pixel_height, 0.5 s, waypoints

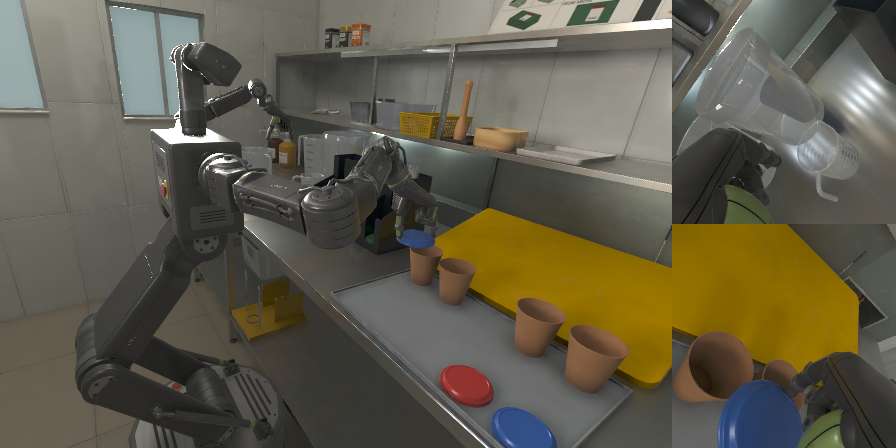R 225 330 829, 5 98 -18, 98 -1 19, 51, tips 15 2 124, 15 92 125, 6 44 66, -10 41 59, -22 41 54. L -230 215 1589, -7 99 15, -88 1 -48, 69, tips 15 12 123, 15 -101 125, 6 -43 74, -9 -41 66, -21 -39 59. Base. Camera 512, 2 36 93, 100 -6 0

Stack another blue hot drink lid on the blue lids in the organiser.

R389207208500468500485t499507500i501495501m500500500r500500500l501499500 L280136297500500500501t500500500i500496498m500500500r500501499l501500499 B500500500
